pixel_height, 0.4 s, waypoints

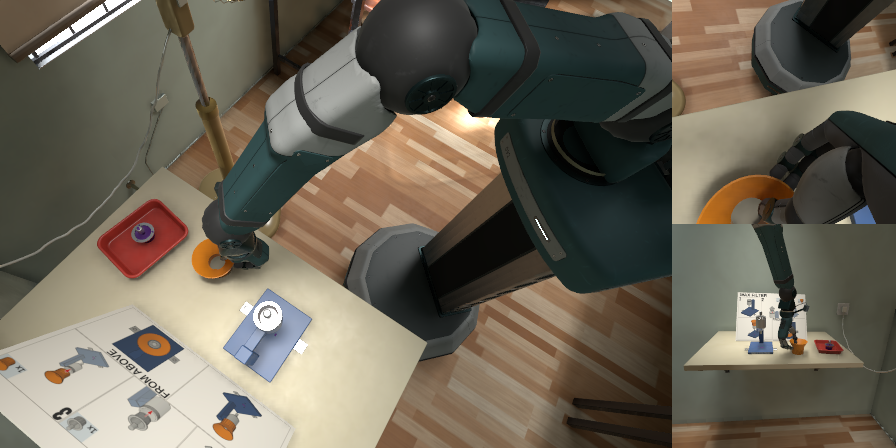R -143 734 225, -60 80 0, 80 60 0, 18, tips 15 31 124, 21 64 125, 4 63 125. Base. Camera 787, 10 92 39, 99 -11 0

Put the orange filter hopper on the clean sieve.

R230258047500500500493t500505499i500497500m500497500 B499500500
